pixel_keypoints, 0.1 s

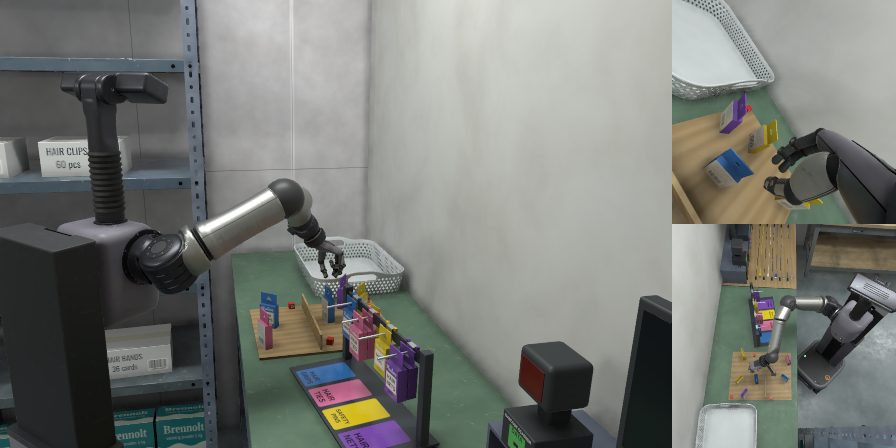R -16 145 1614, -1 97 24, 92 -9 38, 15, tips 12 26 105, 20 53 105, 5 53 105, -8 34 56. Base. Camera 721, 1 -97 -26

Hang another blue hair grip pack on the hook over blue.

R492522520485581519498578521t500500499i499499500m499500500r500500500 B500500500
